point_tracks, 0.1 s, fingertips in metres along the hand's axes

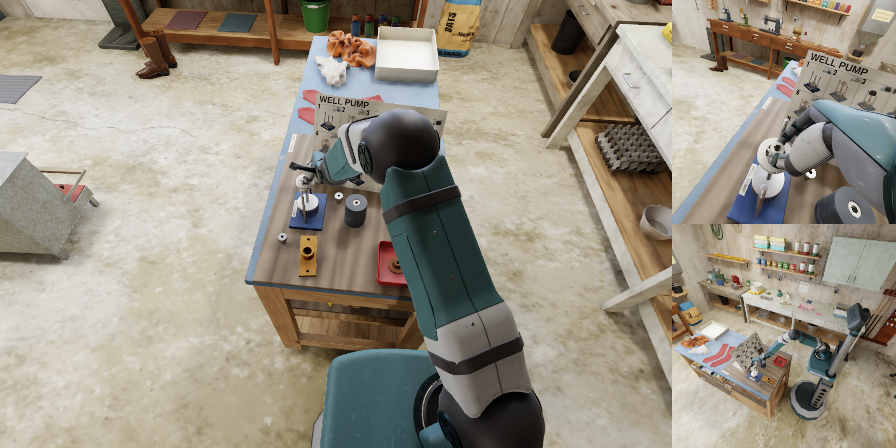R -88 -139 984, -47 41 79, 20 -81 54, 6, tips 16 31 124, 16 59 125, 7 45 62. Base. Head 6 56. Camera 925, 0 -56 -83
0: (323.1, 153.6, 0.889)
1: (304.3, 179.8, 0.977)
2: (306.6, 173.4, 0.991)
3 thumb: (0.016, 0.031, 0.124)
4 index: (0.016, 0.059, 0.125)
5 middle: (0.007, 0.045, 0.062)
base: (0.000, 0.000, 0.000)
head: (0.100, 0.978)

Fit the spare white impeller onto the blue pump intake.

0: (323.0, 158.4, 0.903)
1: (304.8, 183.1, 0.992)
2: (306.5, 178.2, 1.003)
3 thumb: (0.016, 0.043, 0.120)
4 index: (0.017, 0.048, 0.121)
head: (0.099, 0.977)
